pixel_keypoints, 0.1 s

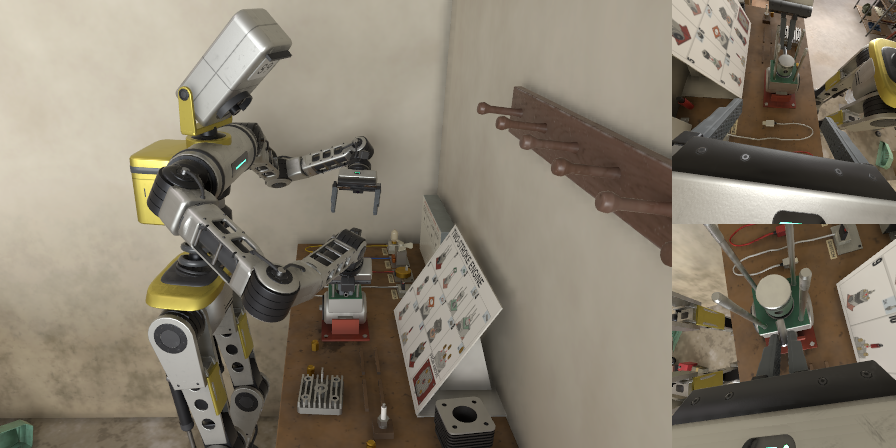R 25 163 1404, -2 55 83, 100 0 2, 11. L 52 -43 1617, -12 88 -45, -99 -6 14, 110. Base. Camera 830, 1 -92 -38

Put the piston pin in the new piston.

R511560502506595502513595501 L521423500 B500500500
